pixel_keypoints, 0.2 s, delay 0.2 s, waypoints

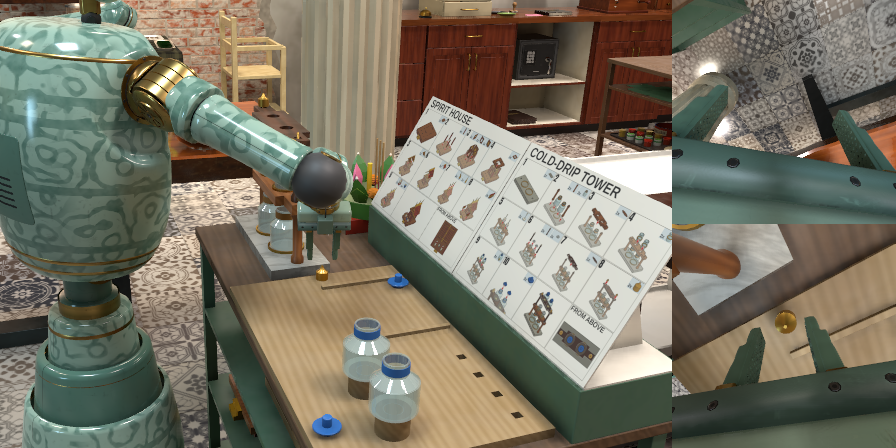R -30 63 1670, -4 84 54, 100 -1 9, 43. L -554 -330 2017, -2 93 37, -95 -13 27, 110. Base. Camera 1520, 2 -93 -37

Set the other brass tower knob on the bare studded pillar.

R487489506 L286243500 B500500500
